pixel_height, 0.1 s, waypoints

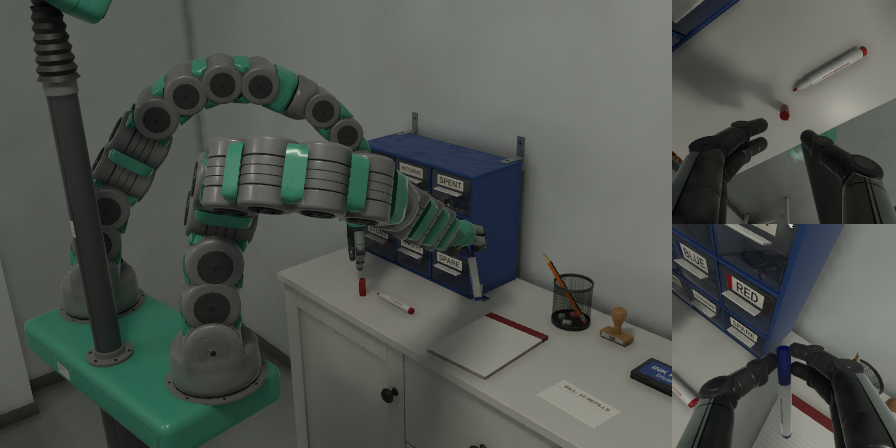R 251 640 1447, 44 52 74, 90 -32 -30, 10, tips 0 -14 145, 12 13 146, -12 13 146. L 18 724 1580, -1 100 0, 9 0 -100, 35, tips 0 27 145, 12 -26 147, -12 -26 147. Camera 820, -2 37 93, 100 5 0

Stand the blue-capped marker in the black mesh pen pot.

R476241189509506499490t500511495i500491497m500491497 L360264081500499499501t500500500i500500500m500500500
